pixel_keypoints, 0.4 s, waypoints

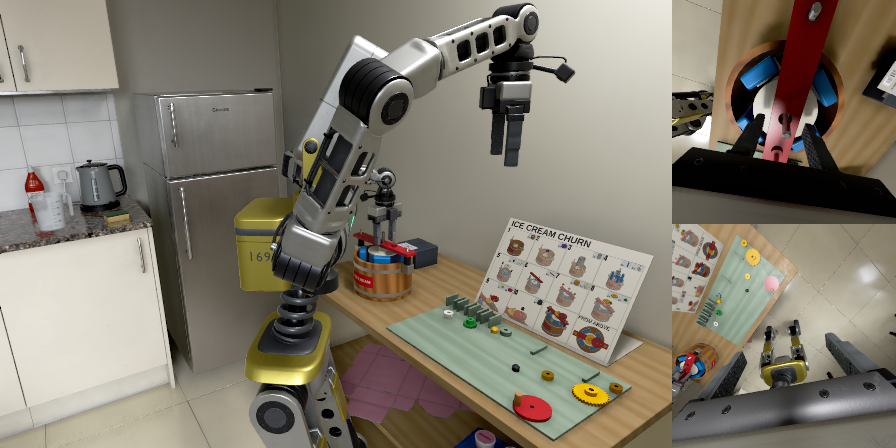R 295 -124 825, 2 95 30, -13 30 -95, 110. L 163 50 1576, 2 95 30, 80 -20 57, 53. Base. Camera 712, -2 -95 -30

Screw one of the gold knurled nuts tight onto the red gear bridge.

R671287500 L557444489565492489548499490 B500500500
